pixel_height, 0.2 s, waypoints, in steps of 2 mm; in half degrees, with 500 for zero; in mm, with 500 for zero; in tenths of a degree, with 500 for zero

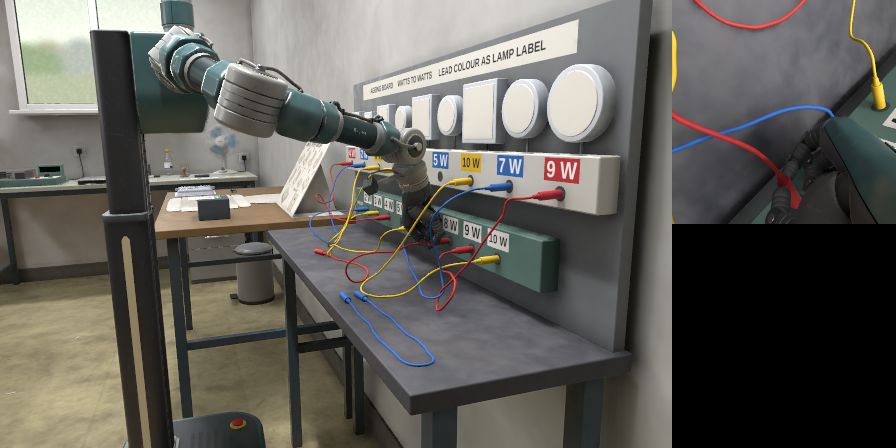R 207 228 985, 60 75 -28, -25 51 82, 0, tips 19 36 106, 19 57 108, 6 45 62, -10 43 56, -22 42 51. Base. Camera 1085, 0 18 98, 100 3 0

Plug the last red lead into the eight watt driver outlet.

R443243430500500499499t501523485i506477482m500500500r500499500l500500500 B500500500
